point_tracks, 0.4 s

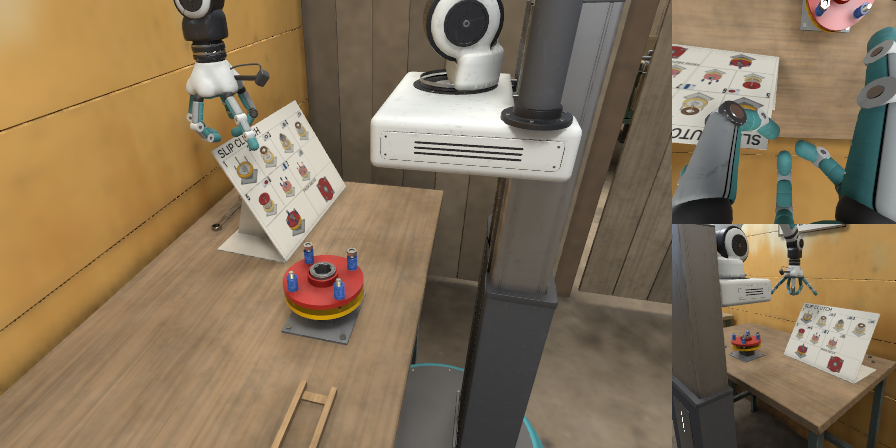R -223 -173 863, 5 86 50, -93 22 -30, 27, tips 0 -22 132, 113 -36 129, 13 17 133, -12 18 133, -113 -36 129. Base. Camera 591, -4 -86 -51
0: (212.7, 75.2, 0.802)
1: (235.6, 135.2, 0.870)
2: (212.3, 139.0, 0.856)
3: (0.000, -0.022, 0.132)
4: (0.113, -0.036, 0.129)
5: (0.013, 0.017, 0.133)
6: (-0.012, 0.018, 0.133)
7: (-0.113, -0.036, 0.129)
base: (0.000, 0.000, 0.000)

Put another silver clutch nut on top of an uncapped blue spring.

0: (213.4, 62.1, 0.883)
1: (234.2, 118.5, 0.946)
2: (212.7, 120.1, 0.943)
4: (0.113, -0.037, 0.129)
5: (0.012, 0.017, 0.132)
7: (-0.112, -0.037, 0.130)
